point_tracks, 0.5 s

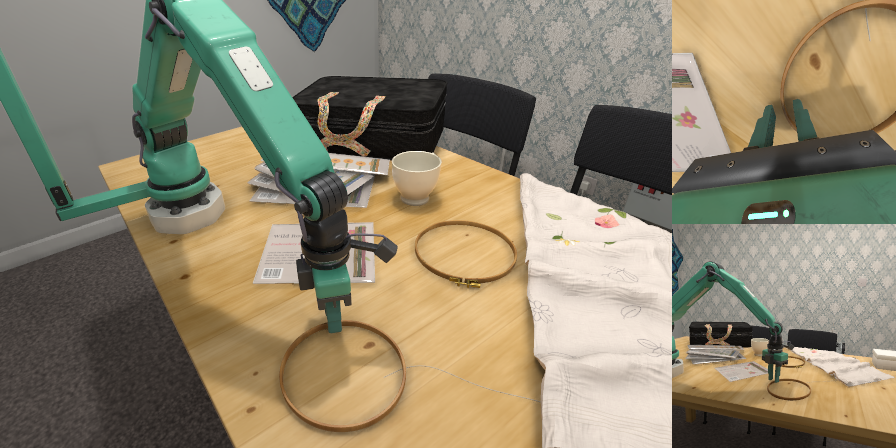R -5 147 651, 6 83 55, 15 54 -83, 26. Camera 1244, -6 -83 -55
0: (326.3, 256.0, 0.584)
1: (329.8, 305.3, 0.670)
2: (334.2, 326.5, 0.631)

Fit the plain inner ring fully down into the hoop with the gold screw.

0: (326.4, 258.5, 0.587)
1: (331.2, 313.1, 0.661)
2: (333.0, 322.3, 0.645)
